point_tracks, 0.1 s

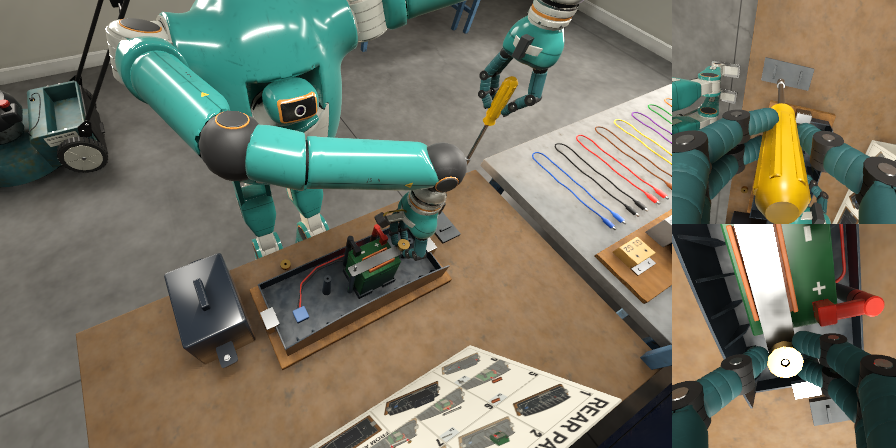R 140 42 695, -7 54 84, -32 -81 49, 17, tips 0 -19 146, 12 14 146, -12 17 147. L 308 -225 627, -6 55 83, 61 68 -40, 13, tips 0 16 145, 12 -12 145, -12 -16 146. Base. Camera 742, 6 -55 -83
0: (418.7, 210.3, 0.594)
1: (406.5, 250.9, 0.686)
2: (398.9, 235.9, 0.704)
3: (0.000, -0.019, 0.146)
4: (0.012, 0.014, 0.146)
5: (-0.012, 0.017, 0.147)
10: (535.3, 37.9, 0.527)
11: (506.6, 107.5, 0.620)
12: (492.3, 98.1, 0.633)
13: (0.000, 0.016, 0.145)
14: (0.012, -0.012, 0.145)
15: (-0.012, -0.016, 0.146)
base: (0.000, 0.000, 0.000)

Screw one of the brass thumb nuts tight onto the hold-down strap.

0: (417.6, 210.7, 0.594)
1: (402.0, 247.8, 0.689)
2: (402.6, 239.0, 0.701)
3: (0.000, -0.016, 0.145)
4: (0.012, 0.007, 0.144)
5: (-0.012, 0.015, 0.147)
10: (535.4, 37.7, 0.527)
11: (503.8, 105.5, 0.622)
12: (495.2, 99.8, 0.630)
13: (0.000, -0.005, 0.135)
14: (0.012, -0.002, 0.141)
15: (-0.012, 0.004, 0.137)
